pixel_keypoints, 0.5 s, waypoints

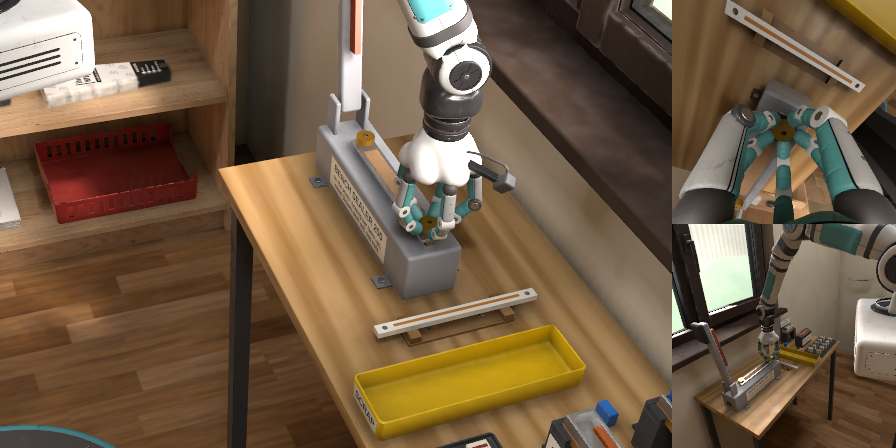R 126 -4 1505, -8 77 63, -99 -11 1, 25, tips 0 -21 146, 20 -7 146, 11 17 146, -13 16 146, -19 -6 146. Base. Camera 1051, 7 -77 -63

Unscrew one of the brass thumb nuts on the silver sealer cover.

R604385500601510489581478511t500498499i502499499m502502499r499502499l498499499 B500500500
